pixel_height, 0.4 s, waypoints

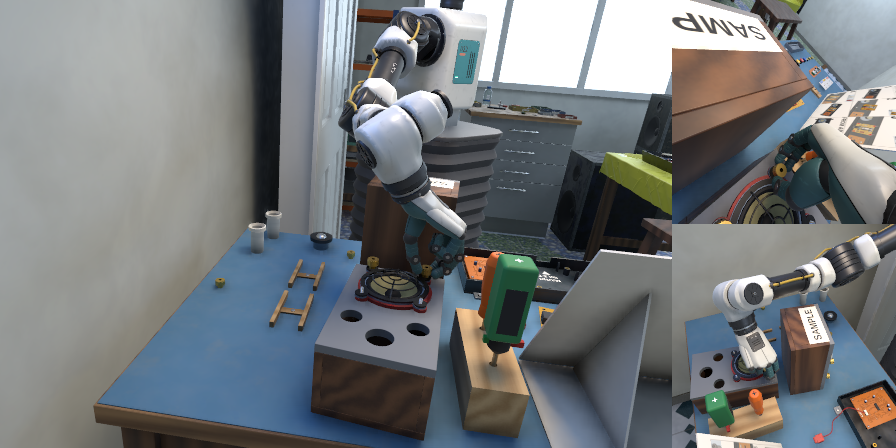R 165 318 650, -7 100 -1, 99 7 14, 13, tips 15 34 123, 24 63 124, 5 61 124, -10 43 56, -22 42 51. Base. Camera 456, 2 36 93, 100 -7 0

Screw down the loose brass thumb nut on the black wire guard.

R424266139500492500499t500500500i500498500m500499500r500500500l500500500 B500500500
